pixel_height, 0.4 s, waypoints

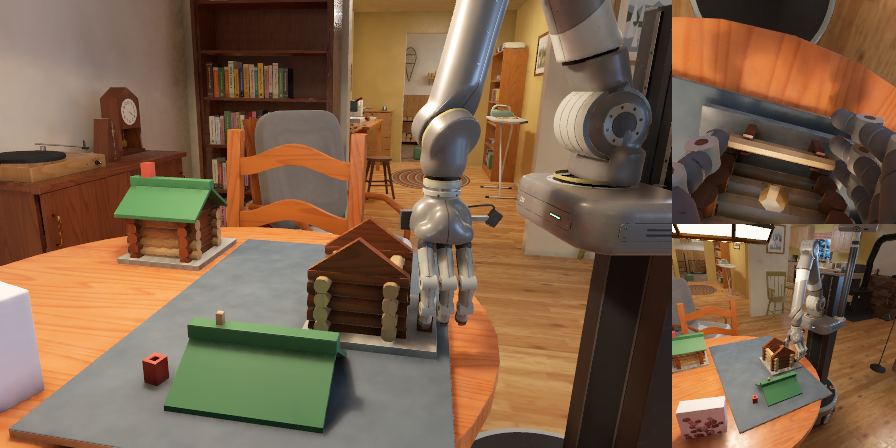R 173 336 756, 1 100 -1, 3 -1 -100, 106, tips 0 -70 176, 30 56 178, 0 59 178, -30 66 178. Base. Camera 404, 0 27 96, 100 -2 0

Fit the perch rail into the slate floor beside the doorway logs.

R434298065500500500504t500498500i500503500m500503500r500502500 B500500500
